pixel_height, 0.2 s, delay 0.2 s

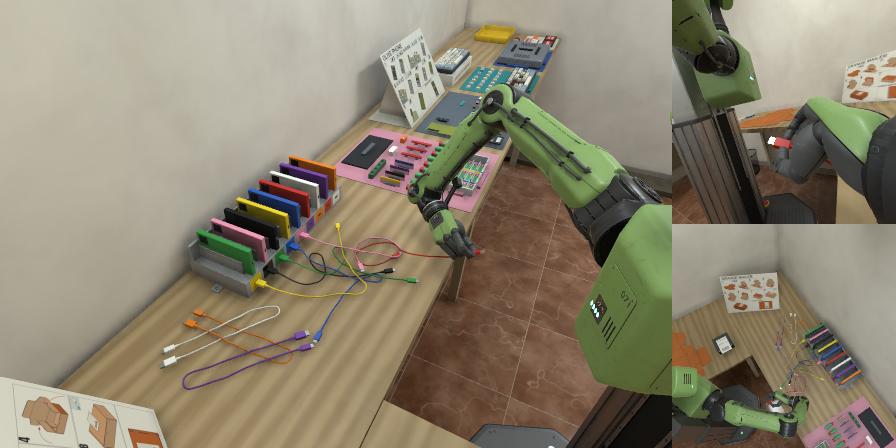R 306 693 726, 64 51 -58, -40 -42 -81, 4, tips 18 33 106, 18 59 108, 7 44 64, -10 43 56. Base. Camera 789, -2 63 78, 100 2 0

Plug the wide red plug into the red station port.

R489249128484493489496t500508497i501491496m500500500r500500500 B500500500
